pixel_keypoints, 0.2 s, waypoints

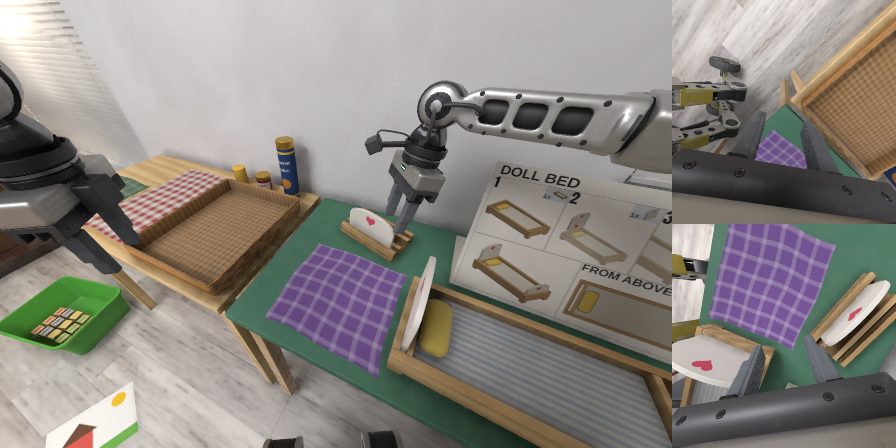R 120 -11 455, -19 79 58, -13 -61 78, 50. L -312 38 323, 0 75 66, -14 -65 75, 45. Base. Camera 483, 0 -75 -66

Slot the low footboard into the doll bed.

R572407554555501557550473551 B500500500
